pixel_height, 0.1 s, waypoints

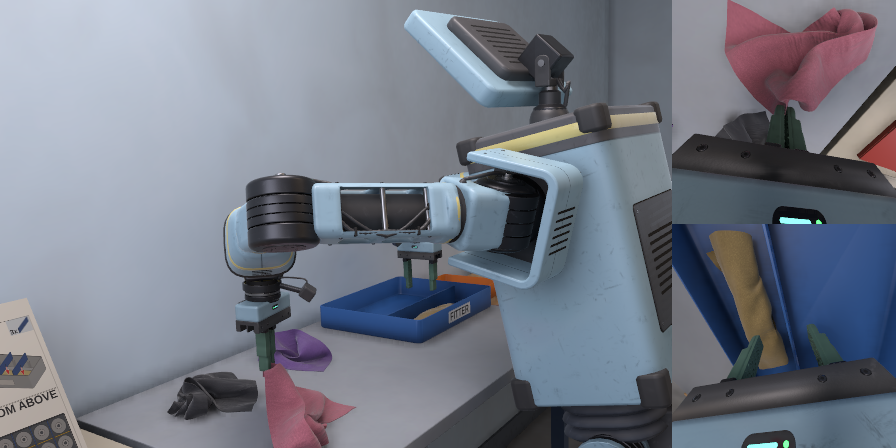R 207 440 1884, 1 100 -1, -80 1 60, 62. L -144 422 1244, 0 100 1, -44 1 -90, 2. Base. Camera 534, -1 14 99, 100 5 0

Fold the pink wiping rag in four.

R420284094501499501500 L257345143500499500498 B499500500
